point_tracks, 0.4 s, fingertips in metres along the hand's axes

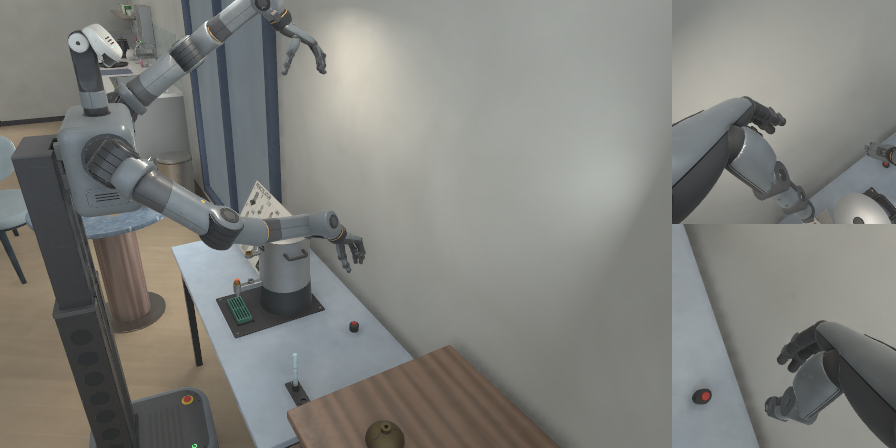R 57 135 1556, 26 92 29, 53 -39 76, 45, tips 17 16 123, 26 78 125, 6 78 125, -13 40 66. L -96 -462 1384, -2 89 46, -93 16 -34, 96, tips 17 13 122, 29 -106 123, 6 -107 125, -18 -107 121. Base. Camera 1115, 2 -89 -46
0: (342.9, 230.3, 1.522)
1: (347.1, 267.4, 1.532)
2: (356.8, 258.7, 1.581)
3 thumb: (0.017, 0.016, 0.123)
4 index: (0.026, 0.078, 0.125)
5 middle: (0.006, 0.078, 0.125)
6 ring: (-0.013, 0.040, 0.066)
10: (302.5, 25.6, 1.328)
11: (284.3, 69.8, 1.364)
12: (321.1, 68.2, 1.404)
13 thumb: (0.017, 0.013, 0.122)
14 index: (0.029, -0.106, 0.123)
15 middle: (0.006, -0.107, 0.125)
16 ring: (-0.018, -0.107, 0.121)
base: (0.000, 0.000, 0.000)

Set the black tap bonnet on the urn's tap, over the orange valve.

0: (342.7, 233.4, 1.525)
1: (347.1, 270.4, 1.534)
2: (356.7, 261.5, 1.584)
4 index: (0.026, 0.077, 0.125)
6 ring: (-0.013, 0.040, 0.067)
10: (302.2, 25.4, 1.328)
11: (284.0, 69.7, 1.363)
12: (320.8, 68.0, 1.403)
